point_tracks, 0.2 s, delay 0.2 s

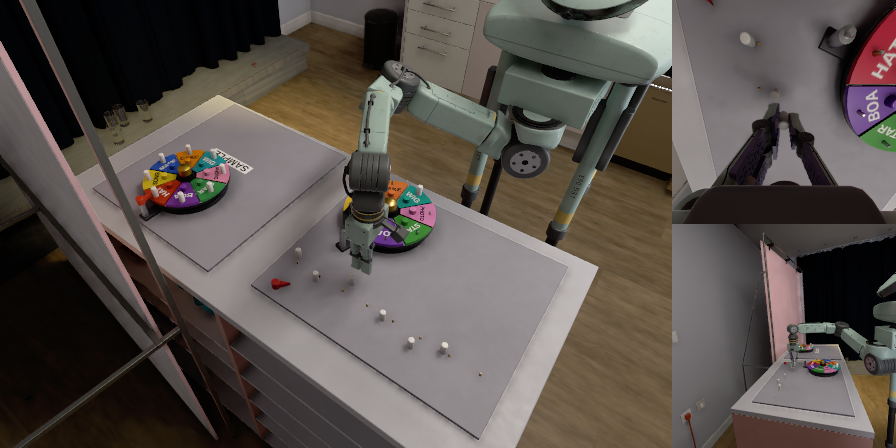R 61 79 986, 1 70 72, 54 -61 58, 11. Base. Camera 855, -1 -69 -72
0: (365.8, 220.9, 0.899)
1: (359.8, 264.8, 0.976)
2: (367.0, 255.3, 0.995)
base: (0.000, 0.000, 0.000)

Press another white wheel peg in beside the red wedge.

0: (360.8, 182.9, 0.948)
1: (356.9, 225.8, 1.029)
2: (361.4, 220.3, 1.040)
